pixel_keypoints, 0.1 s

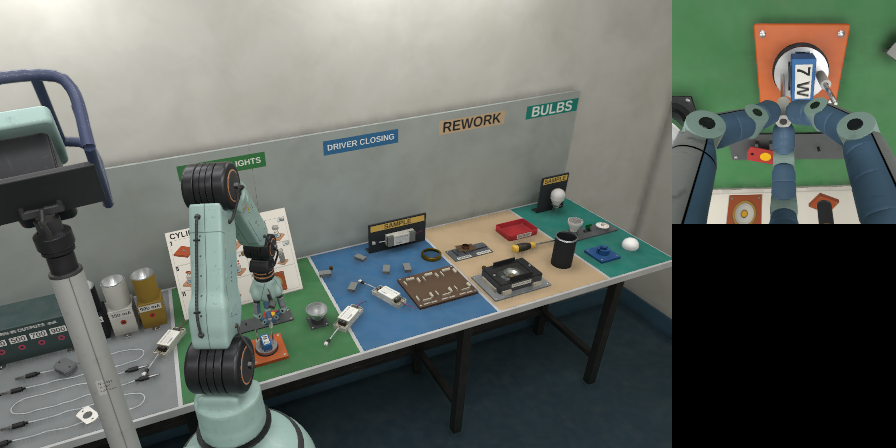R -197 282 1467, 4 88 47, -98 -5 18, 6, tips 0 -12 146, 10 5 146, -10 5 146. Base. Camera 1082, -5 -87 -49

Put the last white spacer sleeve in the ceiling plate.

R429592501437641502431641501t500508496i490494494m510496495 B500500500
